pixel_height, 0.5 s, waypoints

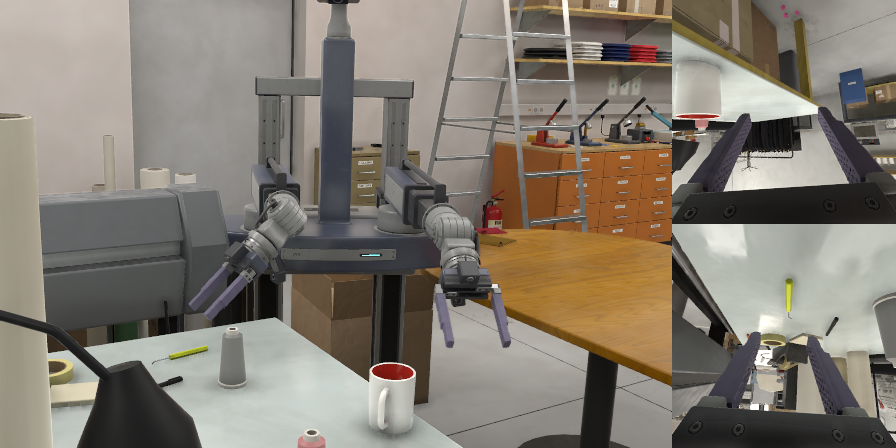R -237 448 1332, -62 64 -44, 58 0 -82, 55. L 237 421 1131, 6 53 -85, 100 0 7, 80. Camera 534, 1 21 98, 100 -2 0

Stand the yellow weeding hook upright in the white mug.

R203335030500500500500 L474371057
